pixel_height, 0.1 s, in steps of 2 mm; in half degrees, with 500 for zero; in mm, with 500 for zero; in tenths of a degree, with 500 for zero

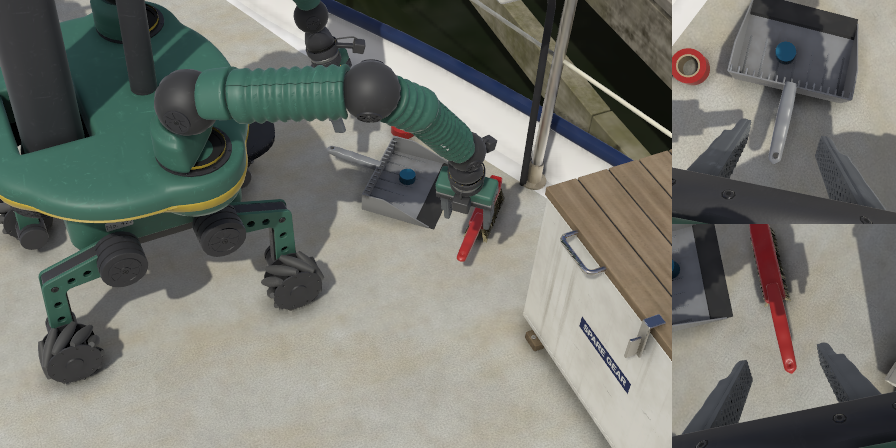R 268 1556 1490, 13 95 29, 93 -1 -38, 70. L 26 1569 1810, 28 95 -10, -37 1 -93, 70. Base. Camera 1736, 0 73 69, 100 0 0

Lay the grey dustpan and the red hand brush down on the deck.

R467215091500500501500 L345114085500500500500 B500500500
